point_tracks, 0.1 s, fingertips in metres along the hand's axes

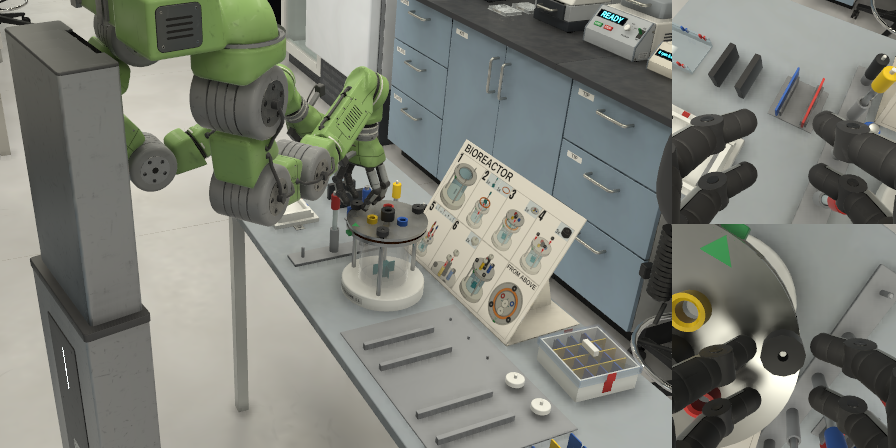R 53 -55 1820, -3 87 49, -84 -29 47, 31, tips 18 -23 147, 18 24 146, -18 23 147, -18 -23 147. L -25 -179 1927, 40 42 81, 76 34 -55, 32, tips 18 24 147, 18 -24 147, -18 -25 147, -18 24 147. Base. Camera 1033, 3 -87 -49
0: (361.9, 147.5, 1.762)
1: (369.3, 201.2, 1.808)
2: (349.4, 194.7, 1.832)
3 thumb: (0.018, -0.023, 0.147)
4 index: (0.018, 0.024, 0.146)
5 middle: (-0.018, 0.023, 0.147)
6 ring: (-0.018, -0.023, 0.147)
10: (301.9, 118.3, 1.830)
11: (332.9, 148.9, 1.913)
12: (315.9, 142.3, 1.942)
13 thumb: (0.018, 0.024, 0.147)
14 index: (0.018, -0.024, 0.147)
15 middle: (-0.018, -0.025, 0.147)
16 ring: (-0.018, 0.024, 0.147)
base: (0.000, 0.000, 0.000)

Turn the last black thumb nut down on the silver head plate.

0: (358.9, 146.9, 1.764)
1: (368.2, 198.1, 1.821)
2: (344.7, 196.6, 1.823)
3 thumb: (0.018, -0.024, 0.147)
5 middle: (-0.018, 0.024, 0.147)
10: (301.9, 118.3, 1.829)
11: (333.0, 148.9, 1.913)
12: (315.9, 142.3, 1.941)
15 middle: (-0.018, -0.024, 0.147)
